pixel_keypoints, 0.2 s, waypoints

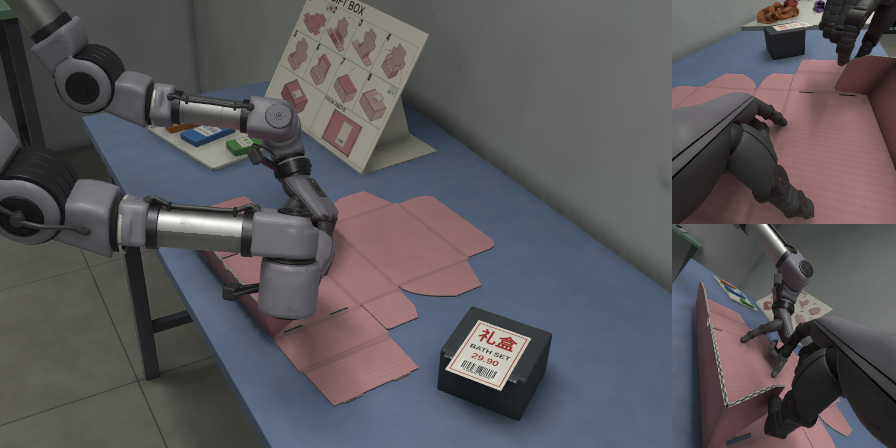R -56 78 1218, 4 47 88, 8 -88 47, 35, tips 15 12 112, 24 80 114, 5 44 75, -11 40 66, -27 38 59. L -62 56 1368, -26 96 12, -88 -29 38, 69, tips 15 12 122, 25 -101 126, 5 -44 75, -11 -40 66, -27 -38 60. Base. Camera 802, 0 -84 -54

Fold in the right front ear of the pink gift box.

R438516506442591507443546505t500501500i500500500m500500500r500500500l500500501 L477456504439546502476568507t496496501i499510502m500501500r500500500l500500500 B500500500
